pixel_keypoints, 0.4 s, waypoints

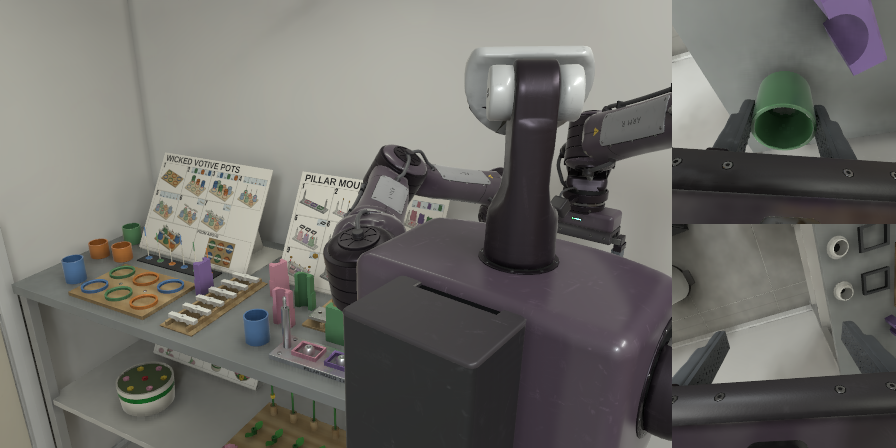R 412 84 1040, 3 93 36, -74 -22 63, 110. L 385 160 1389, 19 86 48, -64 -26 72, 55. Base. Camera 729, -3 -93 -37

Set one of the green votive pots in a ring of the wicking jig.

R745473499775587499700556499 L660502458652564458676579460
